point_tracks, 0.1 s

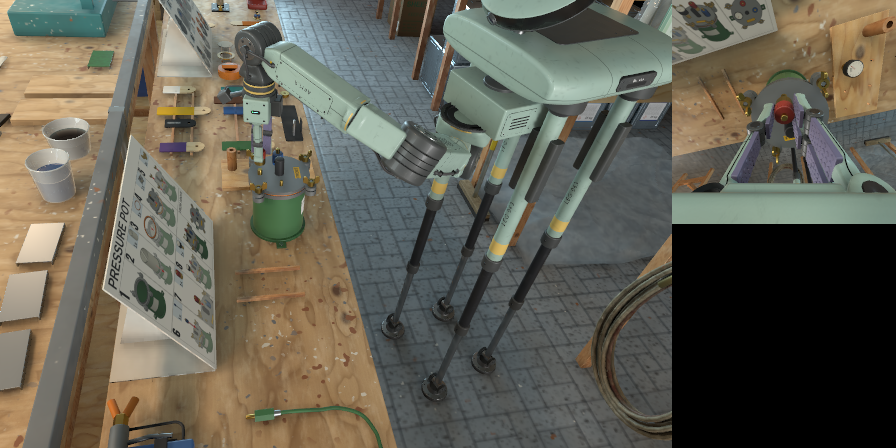R -170 -165 1119, -9 73 68, 7 -67 74, 23. Base. Camera 879, 10 -73 -67
0: (258.5, 101.4, 1.038)
1: (257.2, 154.8, 1.103)
2: (260.7, 144.0, 1.135)
base: (0.000, 0.000, 0.000)

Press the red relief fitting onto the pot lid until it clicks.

0: (258.5, 101.6, 1.038)
1: (258.2, 152.1, 1.112)
2: (259.9, 147.1, 1.127)
